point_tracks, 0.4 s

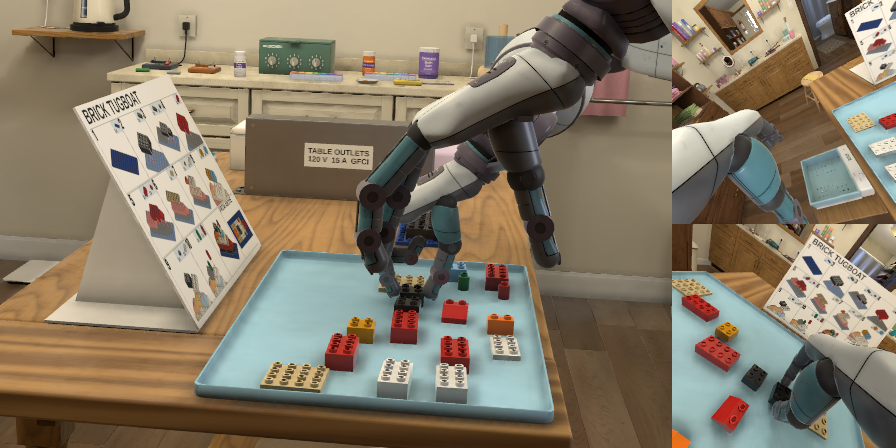R 100 79 1477, -6 97 22, -100 -7 4, 14, tips 21 34 153, 23 82 155, 9 54 93. L 103 19 923, -3 97 23, 100 2 8, 119, tips 22 14 152, 30 -130 154, 6 -130 154. Base. Camera 438, 4 -97 -23
0: (418.2, 193.7, 1.451)
1: (423.9, 283.7, 1.477)
2: (398.3, 281.8, 1.478)
3: (0.021, 0.034, 0.153)
4: (0.023, 0.082, 0.155)
5: (0.009, 0.054, 0.093)
10: (469.0, 100.6, 0.896)
11: (543.1, 247.0, 0.929)
12: (376.5, 244.7, 0.918)
13: (0.022, 0.014, 0.152)
14: (0.030, -0.130, 0.154)
15: (0.006, -0.130, 0.154)
base: (0.000, 0.000, 0.000)

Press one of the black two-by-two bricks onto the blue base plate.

0: (418.7, 185.3, 1.449)
1: (419.2, 275.2, 1.475)
2: (404.1, 274.1, 1.476)
3: (0.024, 0.059, 0.145)
4: (0.027, 0.057, 0.146)
5: (0.009, 0.054, 0.086)
10: (469.3, 100.8, 0.896)
11: (543.3, 247.2, 0.929)
12: (376.8, 244.9, 0.918)
